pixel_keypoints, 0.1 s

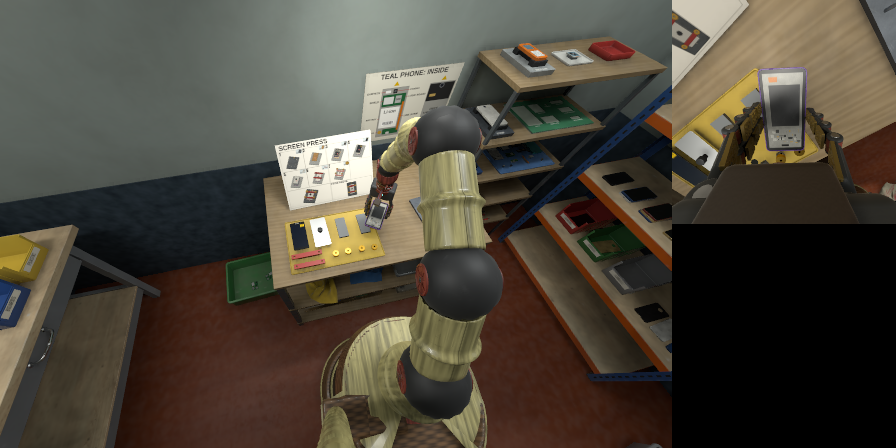R 177 -50 1065, -1 53 85, 94 30 -18, 69. Base. Camera 966, 0 -54 -84

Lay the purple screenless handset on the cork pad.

R558451507545471512559486500 B500500500
